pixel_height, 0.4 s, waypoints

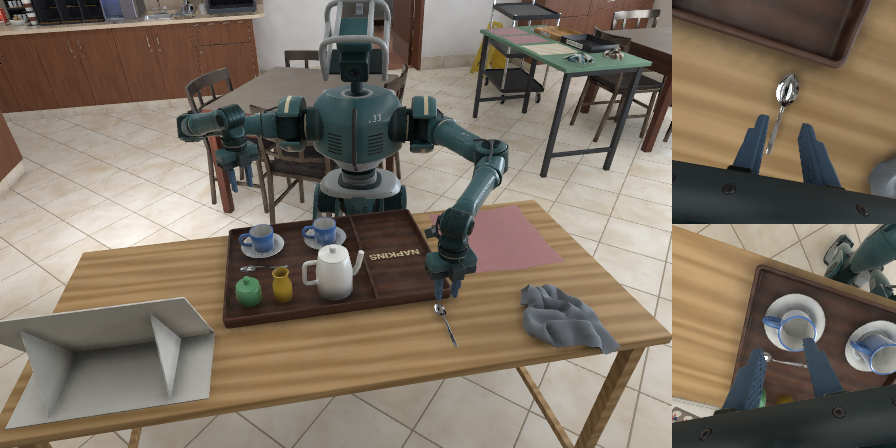R -301 637 1169, 0 100 -1, 78 0 63, 39. L 245 775 831, -1 100 1, 98 0 21, 31. Base. Camera 863, -2 56 83, 100 4 0

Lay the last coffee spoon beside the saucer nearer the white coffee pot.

R241184226 L448311055499512500500
